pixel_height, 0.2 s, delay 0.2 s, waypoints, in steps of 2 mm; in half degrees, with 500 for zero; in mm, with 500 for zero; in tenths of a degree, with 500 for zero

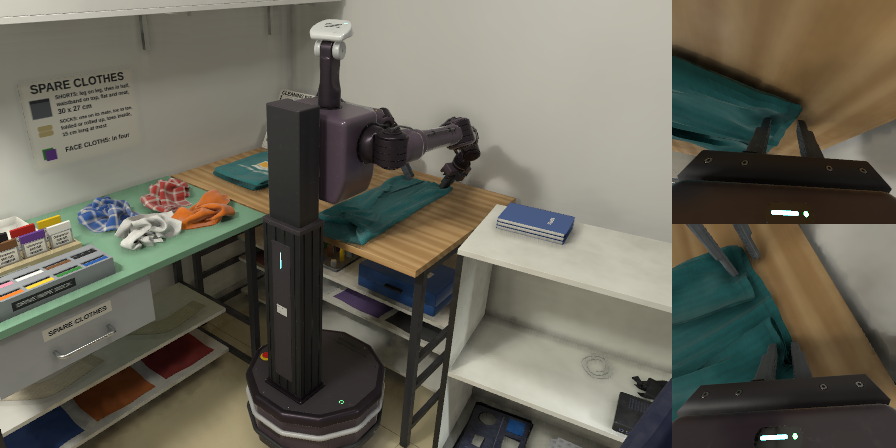R 462 842 2133, -31 86 40, 86 7 51, 20. L 332 843 2237, 46 86 -24, 34 7 94, 37. Base. Camera 1661, 1 43 90, 100 -2 0

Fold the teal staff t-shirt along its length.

R442185408499500499485 L409176408500501502470 B501500500
